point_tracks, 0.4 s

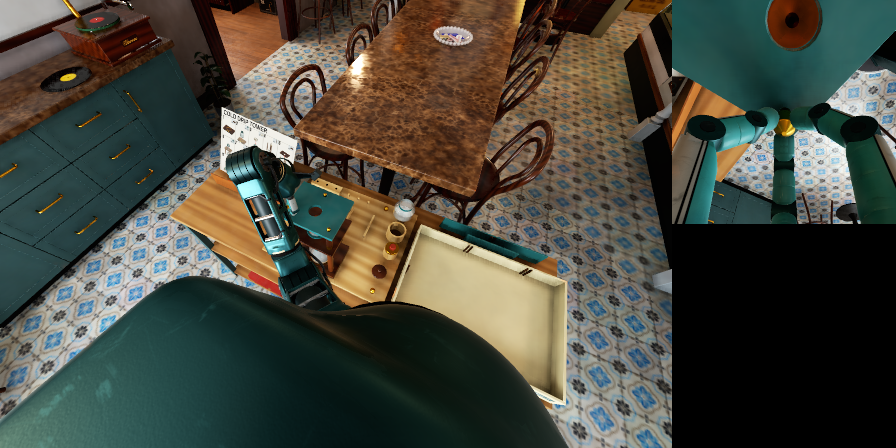R -138 -49 695, 0 50 87, -36 81 -47, 12, tips 0 -14 151, 13 7 151, -12 7 152. Base. Head 38 59. Camera 934, 0 -52 -85
0: (277.7, 177.8, 0.591)
1: (288.7, 201.5, 0.702)
2: (283.6, 210.2, 0.687)
3: (0.000, -0.014, 0.151)
4: (0.013, 0.007, 0.151)
5: (-0.012, 0.007, 0.152)
base: (0.000, 0.000, 0.000)
head: (0.665, 1.024)

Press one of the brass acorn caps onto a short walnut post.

0: (278.4, 180.8, 0.599)
1: (289.5, 203.0, 0.712)
2: (283.8, 212.9, 0.695)
3: (0.000, 0.011, 0.136)
4: (-0.017, -0.010, 0.128)
5: (0.017, -0.010, 0.128)
base: (0.000, 0.000, -0.001)
